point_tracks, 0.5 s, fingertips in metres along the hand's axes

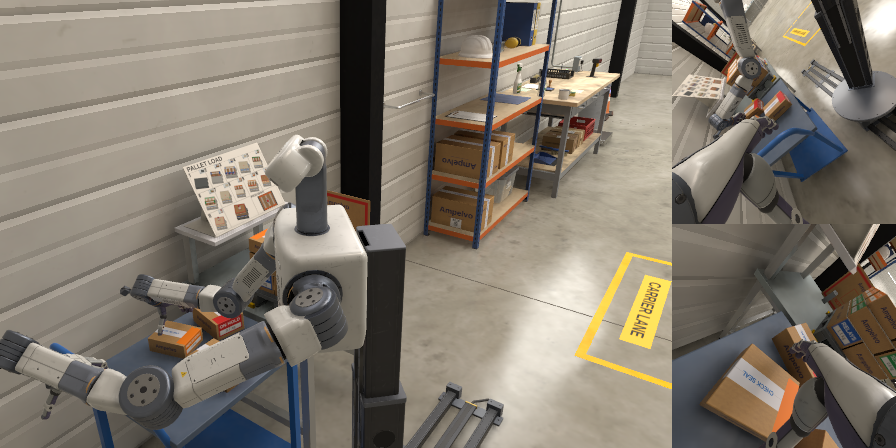R -569 345 1924, 12 93 36, 32 -38 87, 96, tips 15 -28 114, 21 121 114, 4 122 115, -12 122 111, -28 117 93. L -590 399 1261, -10 88 46, -59 32 -74, 96, tips 15 28 114, 21 -121 114, 4 -122 115, -13 -122 112, -28 -118 91. Base. Camera 1202, -1 -91 -41
0: (164.2, 291.5, 1.881)
1: (162.4, 330.9, 1.874)
2: (181.6, 313.1, 1.975)
3 thumb: (0.015, -0.028, 0.114)
4 index: (0.021, 0.121, 0.114)
5 middle: (0.004, 0.122, 0.115)
6 ring: (-0.012, 0.122, 0.111)
7 little: (-0.028, 0.117, 0.093)
10: (71.2, 357.0, 1.206)
11: (52.9, 411.8, 1.218)
12: (100.3, 383.6, 1.304)
13 thumb: (0.015, 0.028, 0.114)
14 index: (0.021, -0.121, 0.114)
15 middle: (0.004, -0.122, 0.115)
16 ring: (-0.013, -0.122, 0.112)
17 little: (-0.028, -0.118, 0.091)
base: (0.000, 0.000, 0.000)

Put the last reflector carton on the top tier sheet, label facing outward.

0: (166.3, 300.3, 1.898)
1: (164.0, 339.4, 1.890)
2: (183.2, 321.6, 1.990)
5 middle: (0.004, 0.122, 0.116)
7 little: (-0.028, 0.119, 0.090)
10: (71.1, 357.1, 1.206)
11: (52.9, 411.8, 1.218)
12: (100.3, 383.6, 1.304)
13 thumb: (0.015, 0.027, 0.114)
15 middle: (0.004, -0.123, 0.115)
17 little: (-0.028, -0.119, 0.091)
